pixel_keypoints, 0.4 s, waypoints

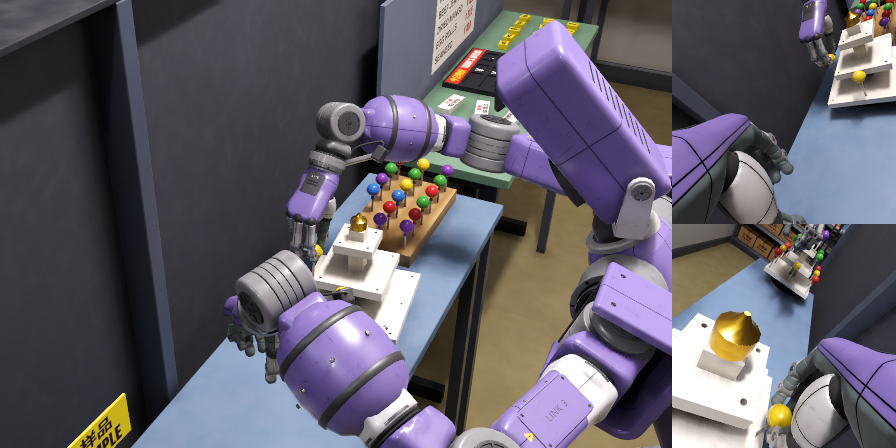R -36 42 1459, -1 83 56, -52 47 -71, 19, tips 15 30 124, 24 64 126, 6 64 125, -10 43 56. L -96 178 1109, -1 83 55, 40 51 -76, 42, tips 15 -18 124, 24 -75 126, 6 -75 126, -10 -41 66. Camera 980, 2 -83 -55

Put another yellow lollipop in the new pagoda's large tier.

R472452501478534497471545505t500509498i499495499m500497499r500499501 L424592500436724498418676501t500500500i500500500m500500500r500500500
